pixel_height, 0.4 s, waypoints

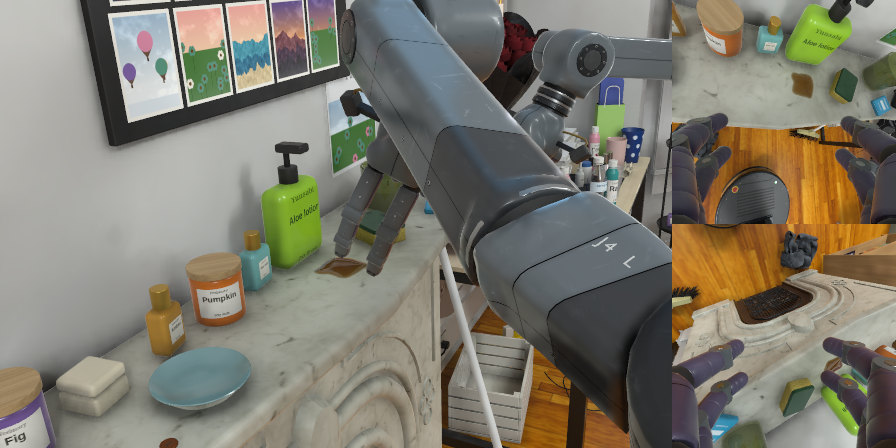R 224 349 947, -50 86 -8, -61 -42 -67, 92, tips 22 -56 176, 22 55 176, -22 55 176, -22 -55 176. L 46 269 742, -22 83 51, 52 -34 78, 132, tips 22 76 176, 22 -76 176, -22 -76 176, -22 76 176. Camera 417, -2 35 94, 100 7 0

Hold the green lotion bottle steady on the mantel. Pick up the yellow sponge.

R439192097532532467501t500500500i500500500m500500500r500500500 L332162181478493509501t500500500i500500500m500500500r500500500
